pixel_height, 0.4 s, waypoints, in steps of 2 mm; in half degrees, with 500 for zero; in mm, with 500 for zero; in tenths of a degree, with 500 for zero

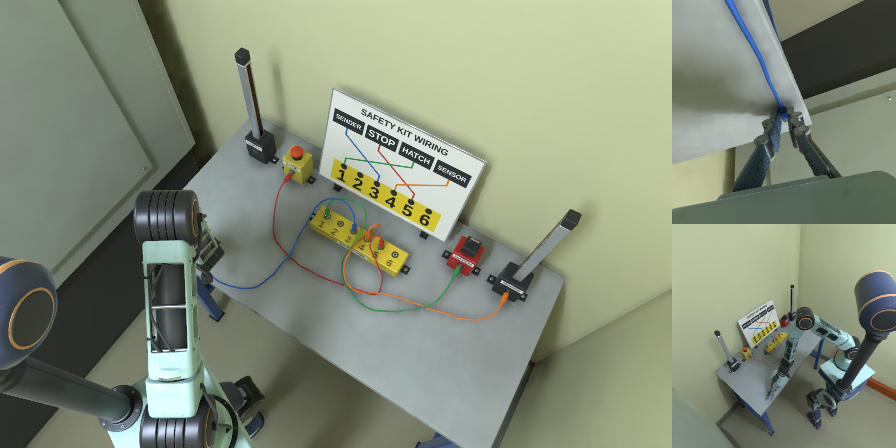R -432 1242 578, -49 75 44, -66 0 -75, 13. Base. Camera 2088, 1 89 46, 100 -1 0

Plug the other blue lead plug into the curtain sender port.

R178239434500504499487
